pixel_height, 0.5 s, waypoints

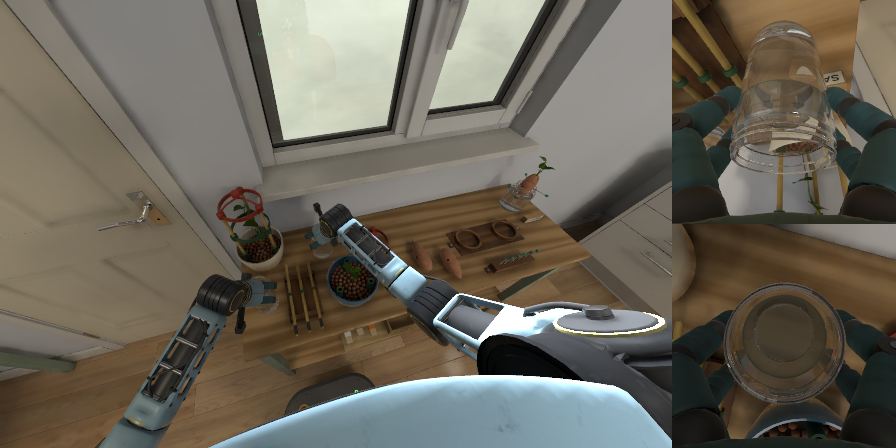R -47 646 454, -22 90 39, 86 -1 51, 65, tips 19 -40 131, 19 41 131, -19 40 131, -19 -39 131. L -226 644 254, 1 92 39, -100 1 1, 61, tips 19 38 130, 19 -39 131, -19 -41 131, -19 41 131. Base. Camera 764, 0 78 62, 100 0 0

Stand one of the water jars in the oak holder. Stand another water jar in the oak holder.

R333212256501509500485t499528494i500456487m500457487r500543486 L273252235501513500485t500473494i500542486m500545486r500455486 B500500500
